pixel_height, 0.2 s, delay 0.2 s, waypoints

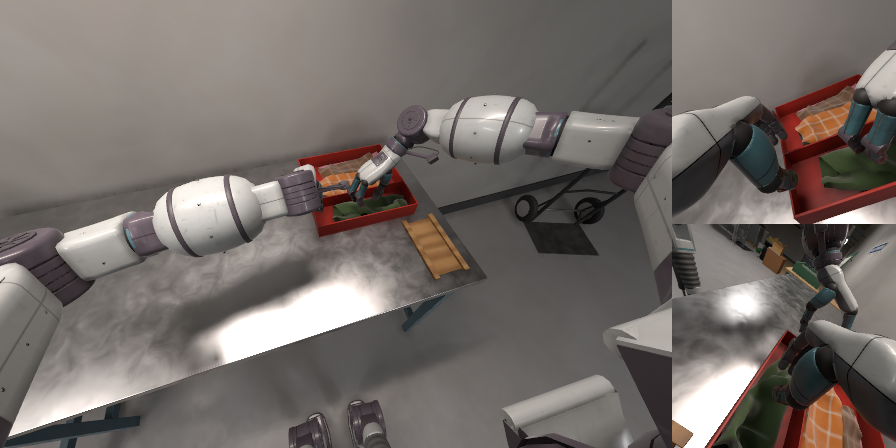R 104 582 517, -7 100 -4, -91 -9 -40, 30, tips 22 33 153, 30 83 154, 6 83 154. L -63 557 502, 15 96 22, 33 16 -93, 60, tips 21 -18 153, 30 -98 155, 6 -98 155. Base. Head -14 54. Camera 674, 0 81 58, 100 0 0

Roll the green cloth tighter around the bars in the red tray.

R363202069498504500500t500500500i500500500m500499500 L315196117499501501499t500500500i500500500m500500500 B500500500 E501500
